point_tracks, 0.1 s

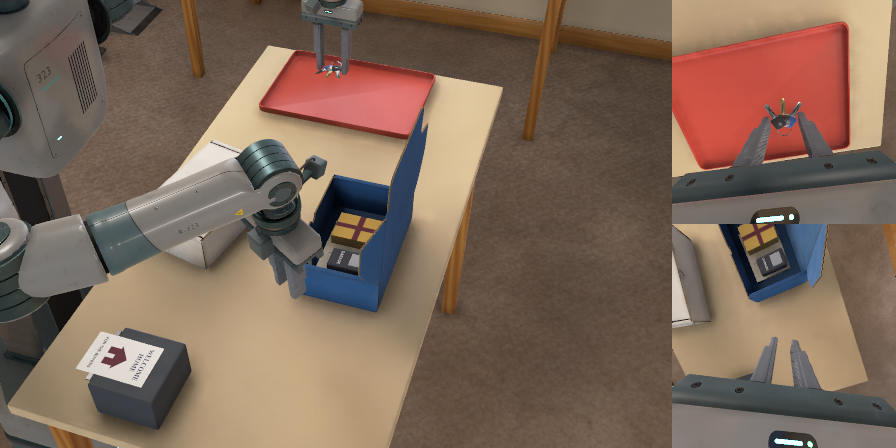R -70 89 1231, 6 59 81, 67 58 -47, 24. L -7 -367 1869, 1 72 70, -94 -24 25, 49. Base. Camera 1106, -1 -71 -70
0: (280.4, 236.1, 1.134)
1: (280.0, 272.6, 1.241)
2: (298.6, 290.2, 1.221)
10: (331.4, 18.2, 1.785)
11: (318.0, 61.7, 1.878)
12: (346.1, 67.3, 1.860)
base: (0.000, 0.000, 0.000)

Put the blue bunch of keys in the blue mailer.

0: (280.4, 236.3, 1.134)
1: (280.0, 272.7, 1.241)
2: (298.6, 290.3, 1.221)
10: (333.0, 15.8, 1.762)
11: (320.0, 60.5, 1.853)
12: (346.9, 65.1, 1.839)
